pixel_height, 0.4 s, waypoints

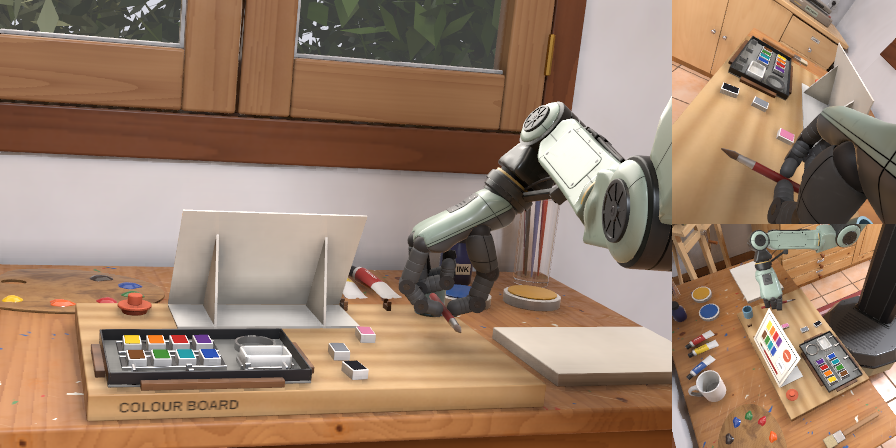R 162 337 1164, 1 100 -6, -100 1 -3, 0, tips 22 43 128, 25 66 130, 8 53 78, -14 50 70. Base. Camera 397, 2 20 98, 100 -9 0

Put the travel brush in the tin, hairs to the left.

R388324060500544498501t501502499i501497499m500500500r500501499 B500500500
